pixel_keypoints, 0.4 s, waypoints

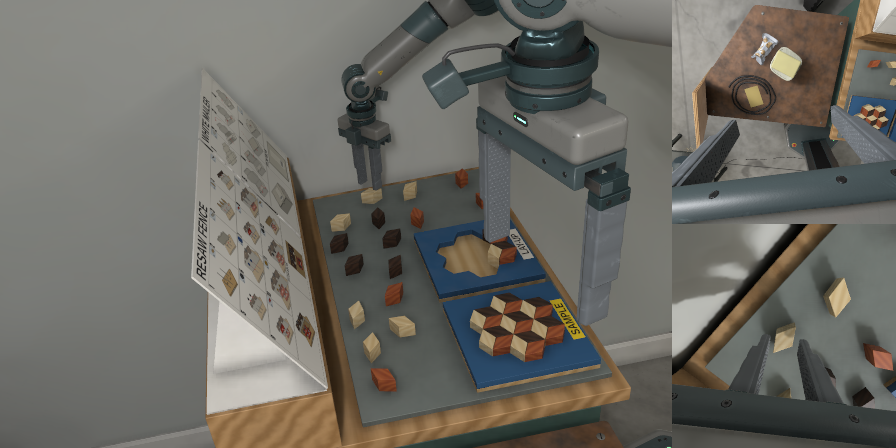R 83 -105 1727, 13 82 56, 69 33 -64, 39. L 185 36 633, 13 82 56, -39 -47 79, 128. Base. Camera 955, -13 -82 -56

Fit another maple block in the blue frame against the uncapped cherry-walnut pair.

R528381507525440507542450507 L706384500655501500756628501 B500500500
